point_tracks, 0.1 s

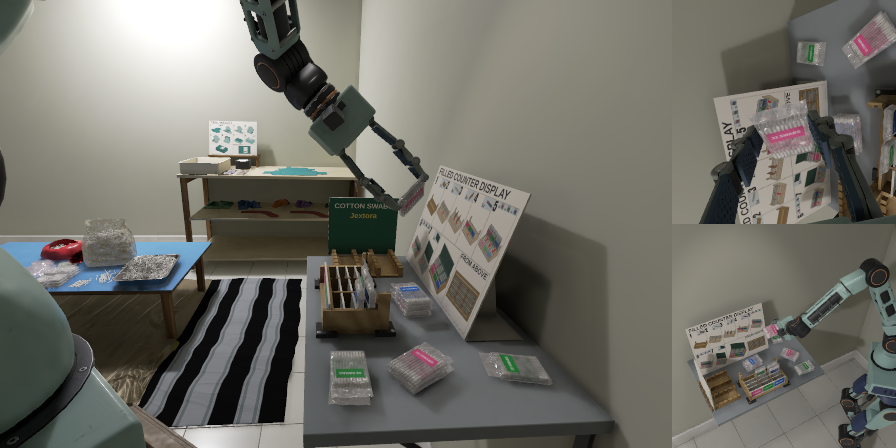R 117 -66 587, 72 67 20, -68 73 0, 56. Base. Camera 400, 3 -96 -28
0: (353.4, 135.3, 0.563)
1: (417.1, 168.9, 0.587)
2: (387.3, 201.1, 0.587)
base: (0.000, 0.000, 0.000)

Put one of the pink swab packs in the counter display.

0: (334.4, 135.9, 0.604)
1: (393.2, 165.0, 0.640)
2: (372.8, 194.4, 0.617)
